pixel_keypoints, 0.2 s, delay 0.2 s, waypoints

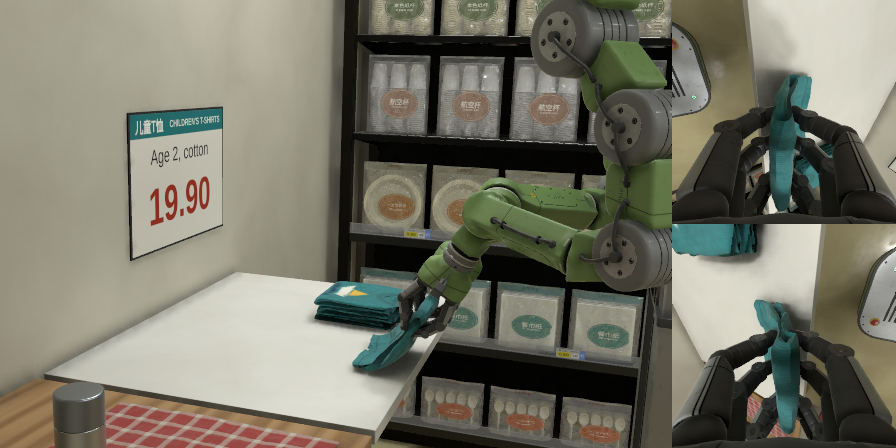R 177 166 1528, -53 82 20, 81 57 -17, 5, tips 19 -12 145, 18 9 145, -18 10 145, -18 -11 145. L 144 185 1429, -45 78 43, -81 -56 17, 3, tips 18 11 145, 18 -8 145, -18 -11 145, -18 10 146. Base. Camera 544, 3 -98 -19

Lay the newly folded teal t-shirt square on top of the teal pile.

R619528498583600497591608498t500507497i500488494m500487494r500513495 L607550498572623496580631497t500491496i500512495m500513494r500485494 B500500500
